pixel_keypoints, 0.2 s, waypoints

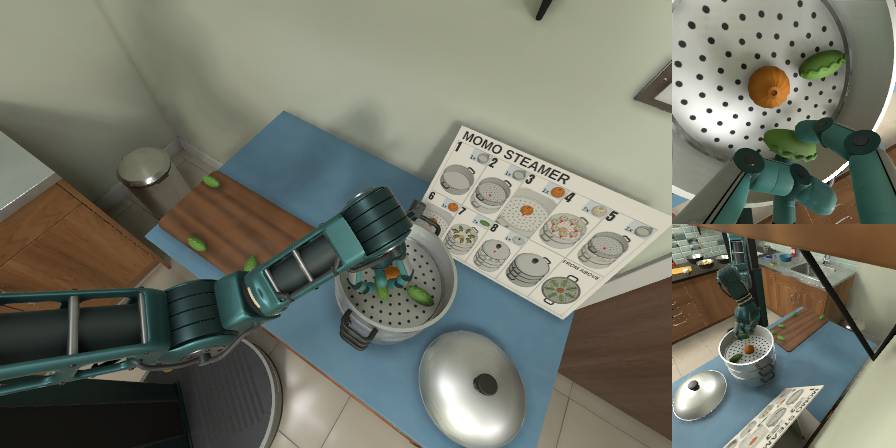R 82 101 562, 18 67 72, 7 72 -69, 31, tips 0 30 107, 18 10 152, -18 10 152. Base. Camera 739, 1 -49 -87

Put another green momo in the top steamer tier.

R562544528555593511557618528t500500499i494497498m506497498 B500500500
